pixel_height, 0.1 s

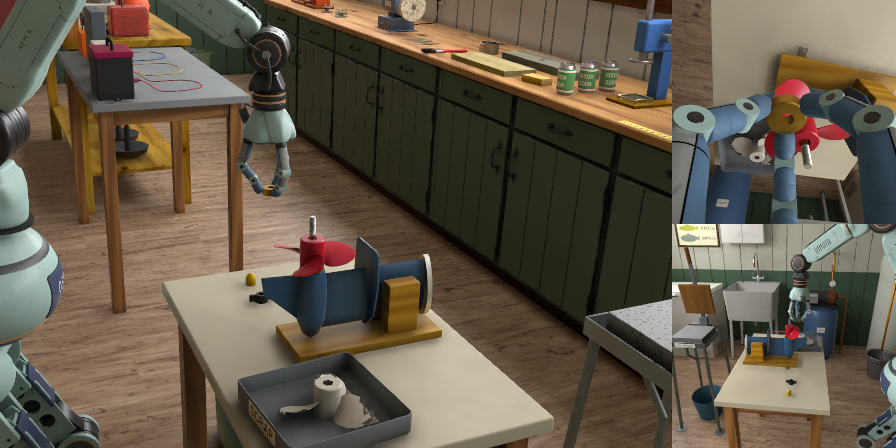R -108 499 1464, 1 100 1, 100 -1 9, 26, tips 0 -19 146, 19 11 146, -18 11 146. Base. Camera 796, 1 36 93, 100 -3 0

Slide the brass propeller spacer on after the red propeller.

R290184311500500500485t500513494i485489492m516490492 B500500500
